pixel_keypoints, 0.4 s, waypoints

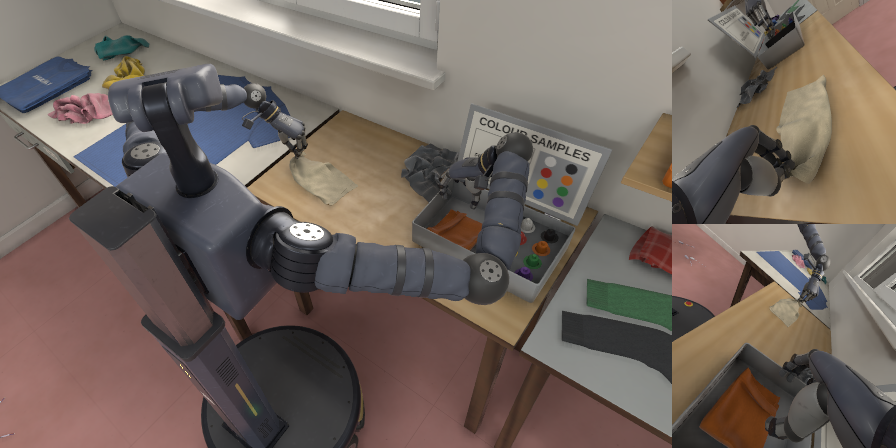R 312 -64 1188, 11 66 74, -76 -42 49, 59, tips 15 10 125, 24 84 126, 6 84 125, -10 40 66, -21 39 59. L -130 -228 1517, 11 66 74, -95 -16 28, 0, tips 16 -51 120, 24 -54 125, 5 -46 120, -10 -43 56, -22 -42 51. Base. Camera 1006, -11 -66 -75

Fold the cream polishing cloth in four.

R626407500637471498607451502t500500500i500499500m500500500r500500500l500500500 L448353507452398506458399507t503486492i497513494m500502499r500500500l500500501 B500500500
